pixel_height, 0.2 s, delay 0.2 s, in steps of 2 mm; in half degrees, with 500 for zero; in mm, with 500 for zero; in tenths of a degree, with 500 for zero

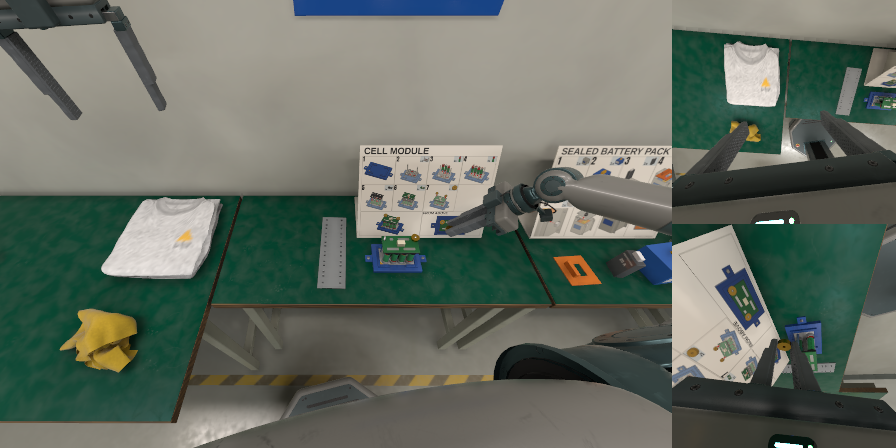R 333 598 446, -50 84 20, -37 0 -93, 24. L -379 233 437, 0 100 0, 98 0 22, 128. Base. Camera 1533, 0 79 61, 100 0 0

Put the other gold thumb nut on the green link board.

R408226473501471501477 L115105650500500500500 B500500500
